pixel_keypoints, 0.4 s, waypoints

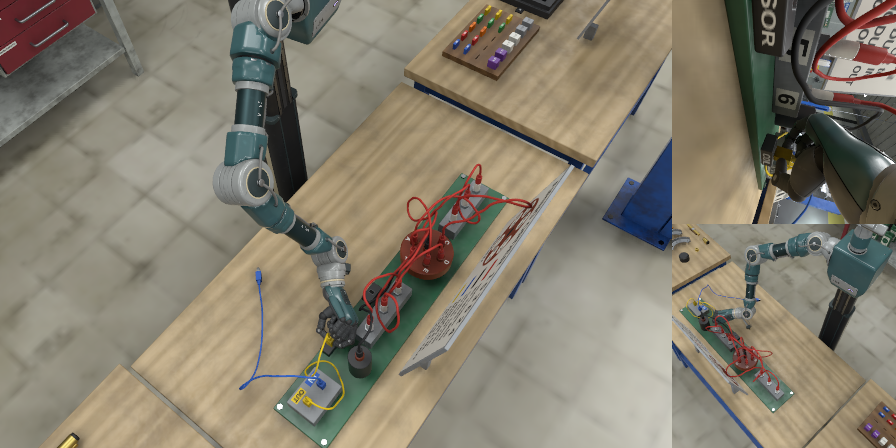R -18 289 1400, -46 88 4, 80 44 -42, 6, tips 19 32 107, 19 60 109, 7 45 63, -10 43 56, -22 42 51. Base. Camera 2181, -5 -53 -85

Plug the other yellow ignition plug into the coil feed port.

R515612498488674498495680500t505519490i503481487m500500500r500500500l500500500 B500500500
